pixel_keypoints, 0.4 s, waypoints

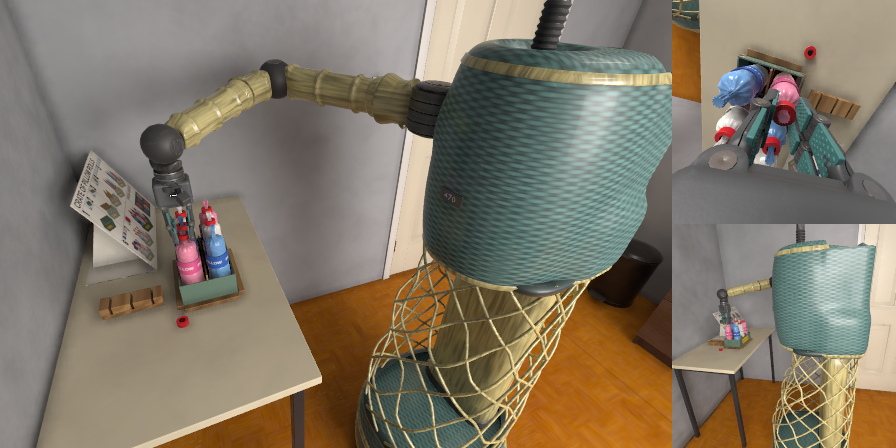R -393 19 888, -4 85 53, -91 18 -37, 25. Base. Camera 737, 5 -84 -54

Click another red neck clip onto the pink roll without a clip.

R339459514355518511341522515 B500500500
